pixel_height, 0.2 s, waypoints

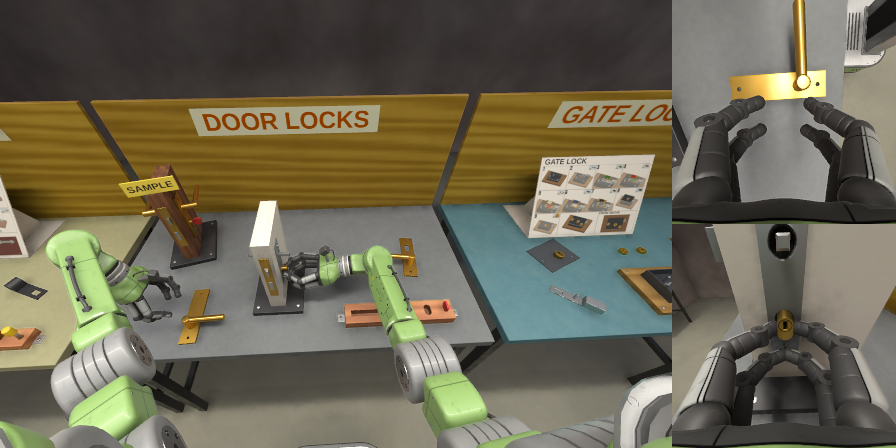R -136 642 435, -98 18 -3, -3 0 100, 9, tips 19 -11 145, 18 14 145, -18 5 145, -18 -3 144. L -468 672 352, 34 94 0, 1 0 -100, 42, tips 18 29 147, 18 -29 147, -18 -29 147, -18 29 147. Base. Head -3 45. Camera 758, 0 71 71, 100 0 0

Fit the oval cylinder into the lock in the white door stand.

R288273116500500500491t500537473i500447450m500451450r500547450 L166304086500500500501t500500500i500500500m500500500r500500500 B500500500
